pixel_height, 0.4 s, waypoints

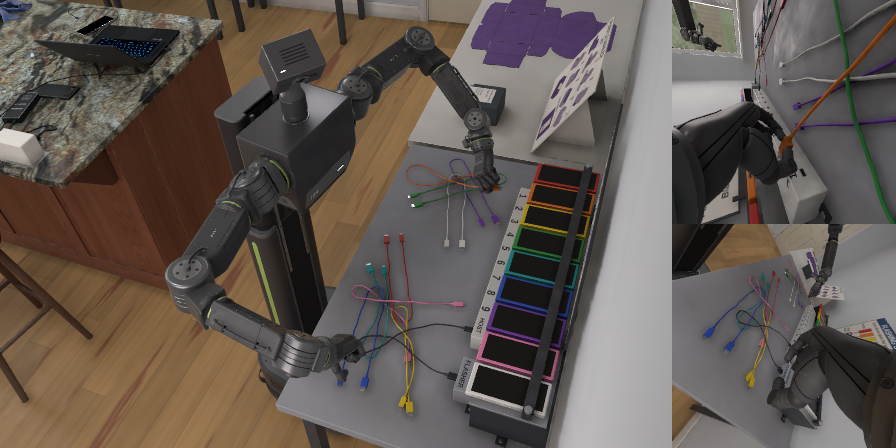R -101 1173 734, 32 94 -14, 39 0 92, 15, tips 14 20 90, 14 59 92, 5 36 63, -8 34 55, -18 33 50. L 311 1311 1378, 56 74 -37, 55 0 83, 5, tips 14 -27 91, 16 -51 91, 6 -38 53, -9 -37 47, -18 -36 43. Base. Camera 1370, -8 71 70, 99 11 0

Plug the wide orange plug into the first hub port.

R351366196500500500499t500500500i500500500m500500499r500500500l501500500 L505200021500498500495t504474482i505523482m500500500r500500500l500500499
